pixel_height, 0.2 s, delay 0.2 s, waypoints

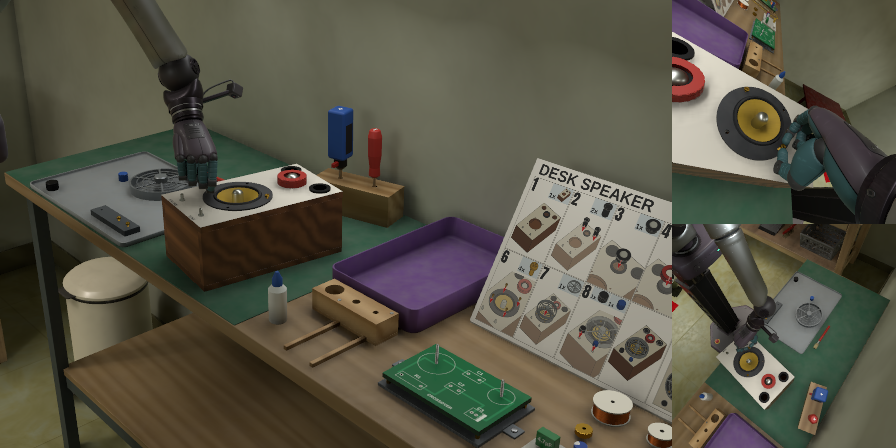R -240 686 1581, 2 100 -4, 34 -5 -94, 1, tips 18 34 107, 19 56 108, 7 43 73, -10 40 65, -21 39 59. Base. Camera 821, 0 43 90, 100 -1 0

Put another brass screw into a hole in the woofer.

R206193131500498500501t500500500i500499499m500500501r500500500l501500501 B500500500
